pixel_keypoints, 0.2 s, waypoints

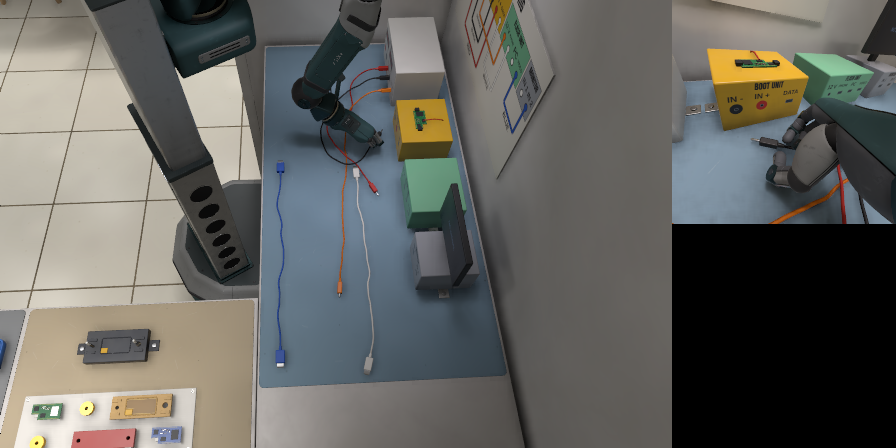R 92 -236 1326, 34 9 94, 72 62 -32, 8, tips 18 30 106, 18 63 108, 7 43 75. Base. Camera 1076, 1 -47 -88

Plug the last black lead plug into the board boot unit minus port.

R528355505534373505540379507t500502499i501496498m500500497
